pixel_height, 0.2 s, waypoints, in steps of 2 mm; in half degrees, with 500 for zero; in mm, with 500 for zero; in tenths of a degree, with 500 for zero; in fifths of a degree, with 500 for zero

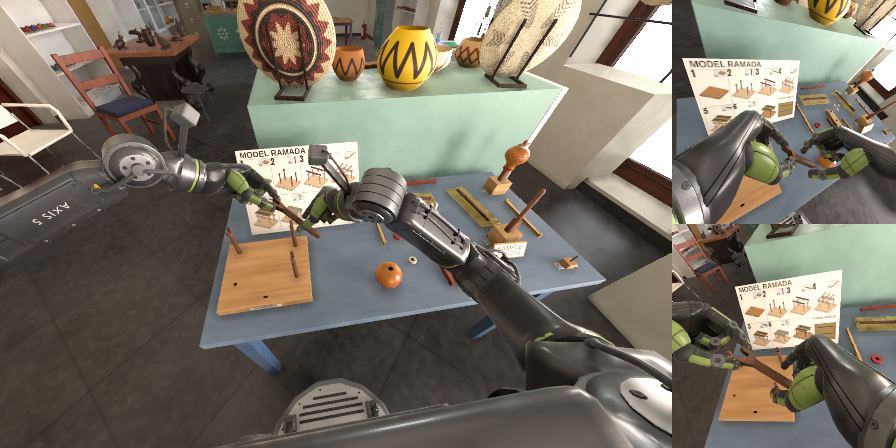R -70 364 340, -68 73 -6, 11 19 98, 19, tips 15 23 124, 15 71 126, 7 43 72, -10 40 63, -21 38 58. L -135 320 356, 75 63 -19, -3 -25 -97, 9, tips 14 -30 124, 16 -63 126, 6 -44 66, -9 -41 59, -21 -38 54. Base. Head -8 48. Camera 1419, 0 74 67, 100 0 0

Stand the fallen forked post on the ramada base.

R305218530500500500499t500500500i500500500m499500502r500500501l500500501 L271200549500500500491t503482494i503519493m500500501r500501500l500500500 B500500500
